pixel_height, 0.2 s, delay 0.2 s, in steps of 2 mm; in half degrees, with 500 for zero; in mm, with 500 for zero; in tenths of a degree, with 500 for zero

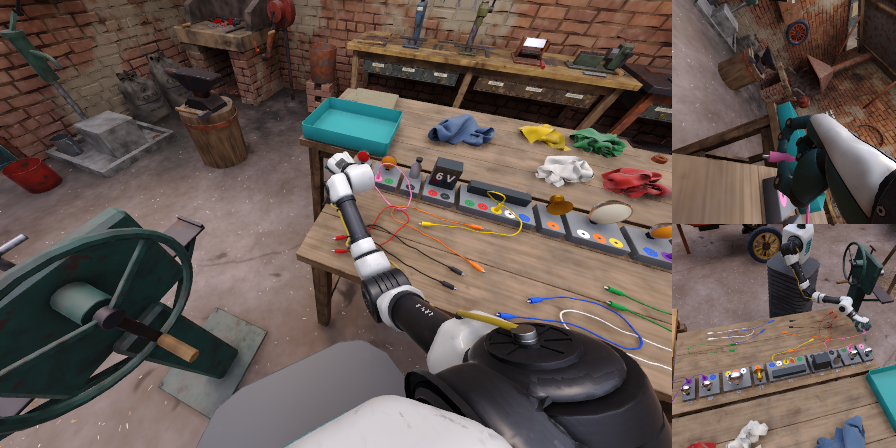R 28 523 665, 15 79 59, -64 -38 67, 2, tips 16 34 107, 26 56 108, 6 45 63, -10 43 56, -22 42 51. Base. Camera 1391, 2 78 63, 100 -3 0

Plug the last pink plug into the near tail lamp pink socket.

R347164439522466458498t504513492i495488492m500500500r500500500l500500500 B500500500
